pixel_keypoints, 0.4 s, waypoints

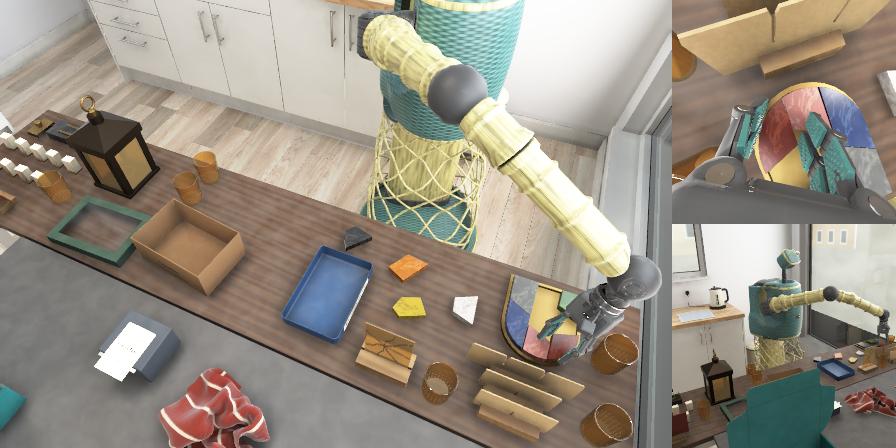R 495 264 990, -28 71 65, -47 -69 55, 52. Base. Camera 1002, -2 -62 -78

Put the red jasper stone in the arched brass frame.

R755631505731696507710660502 B500500500
